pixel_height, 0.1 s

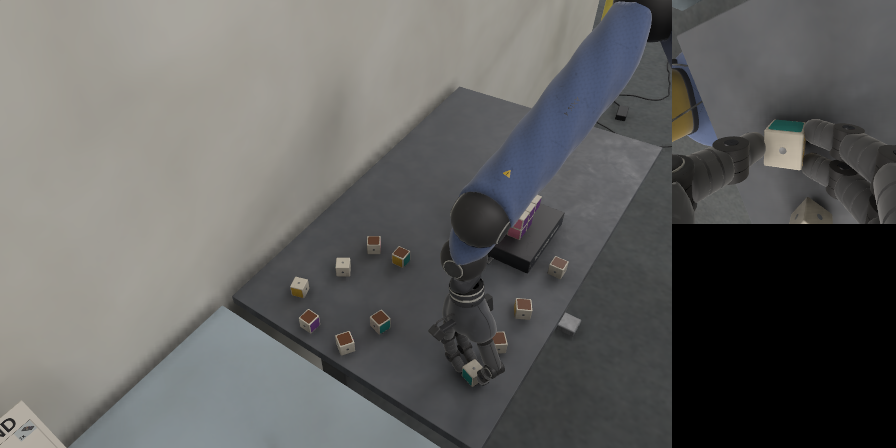R 184 978 597, 11 98 -19, -49 22 84, 28, tips 0 -26 176, 15 25 178, -15 26 178. Base. Camera 1013, -6 70 72, 100 8 0

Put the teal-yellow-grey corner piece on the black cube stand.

R473358050498508499485t500507498i500494498m500495498 B500500500
